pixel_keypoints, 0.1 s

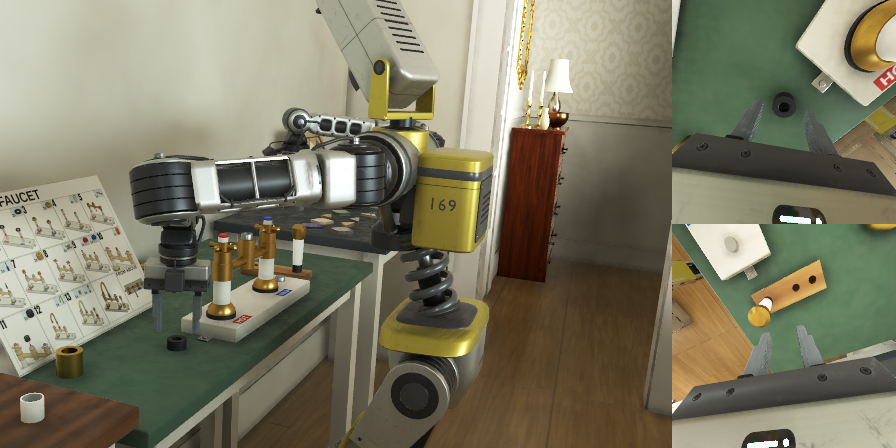R -108 -48 1778, -6 98 21, -85 -16 50, 35. L -288 186 1294, -6 98 20, 100 5 7, 56. Base. Camera 502, 6 -98 -20

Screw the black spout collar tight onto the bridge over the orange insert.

R458399500 L342558500363653501319652499 B500500500
